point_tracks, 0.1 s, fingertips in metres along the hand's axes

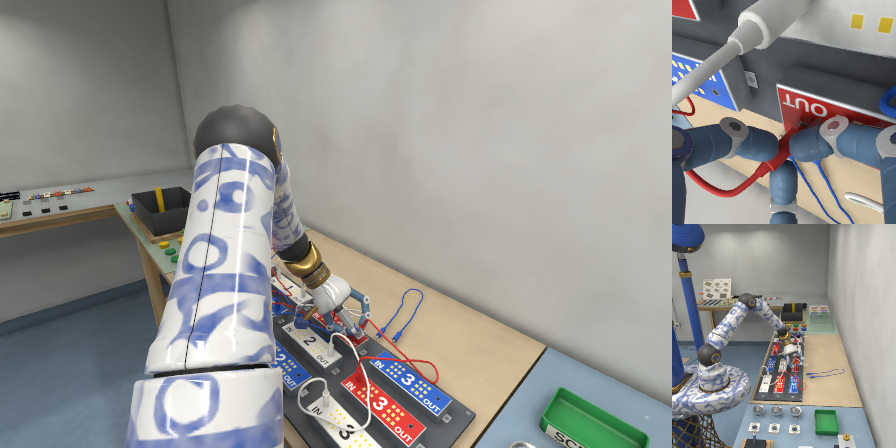R 54 238 716, 59 79 17, -11 -13 99, 11, tips 0 -13 131, 12 6 130, -12 7 131. Base. Camera 538, 1 -93 -37
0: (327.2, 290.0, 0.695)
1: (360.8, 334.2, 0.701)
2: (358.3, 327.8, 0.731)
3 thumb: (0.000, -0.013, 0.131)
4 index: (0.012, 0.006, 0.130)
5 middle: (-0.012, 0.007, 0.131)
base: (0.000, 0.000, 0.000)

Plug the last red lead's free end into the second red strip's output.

0: (327.0, 290.3, 0.696)
1: (359.9, 333.4, 0.707)
2: (358.2, 329.3, 0.727)
3 thumb: (0.000, -0.009, 0.129)
4 index: (0.012, 0.006, 0.131)
5 middle: (-0.008, 0.003, 0.127)
